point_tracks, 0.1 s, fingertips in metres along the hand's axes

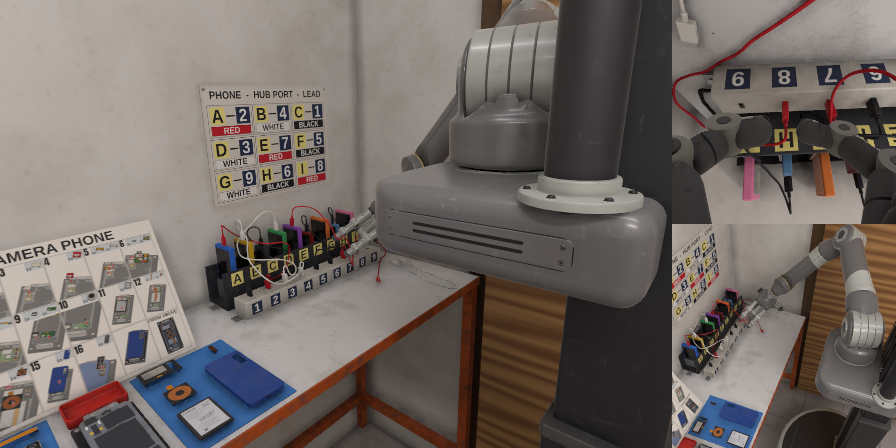R 104 49 1240, -41 69 60, -74 14 -66, 19, tips 0 -22 158, 30 125 157, 0 20 160, -30 125 157. Base. Camera 1267, -4 -96 -27
0: (389.1, 211.2, 1.168)
1: (374.0, 238.3, 1.253)
2: (365.1, 240.5, 1.227)
3 thumb: (0.000, -0.022, 0.158)
4 index: (0.030, 0.125, 0.157)
5 middle: (0.000, 0.020, 0.160)
6 ring: (-0.030, 0.125, 0.157)
base: (0.000, 0.000, 0.000)

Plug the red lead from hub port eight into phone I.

0: (390.8, 210.2, 1.163)
1: (375.4, 237.6, 1.248)
2: (366.5, 239.7, 1.222)
4 index: (0.030, 0.124, 0.156)
5 middle: (0.000, 0.020, 0.161)
6 ring: (-0.030, 0.126, 0.156)
